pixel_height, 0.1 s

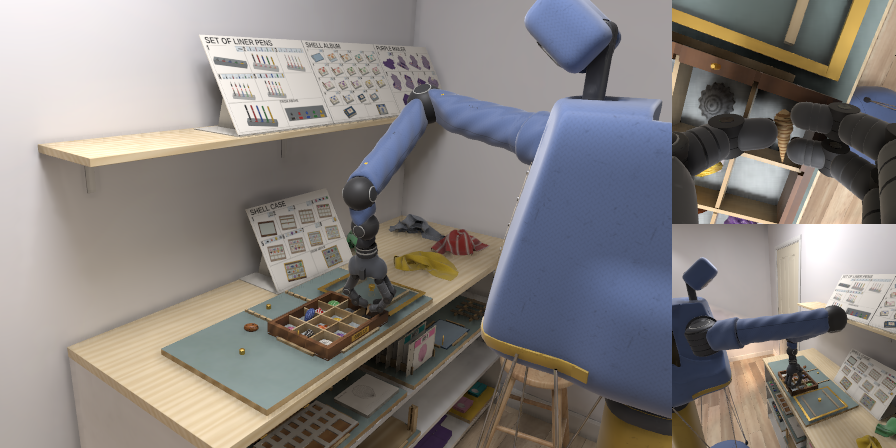R 122 705 1433, 11 98 14, 92 -5 -38, 8, tips 0 -17 159, 15 14 161, -15 13 160. Base. Camera 772, 1 30 95, 100 -3 0

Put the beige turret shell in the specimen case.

R369306066501509499492t500502499i500496498m500498498 B500500500
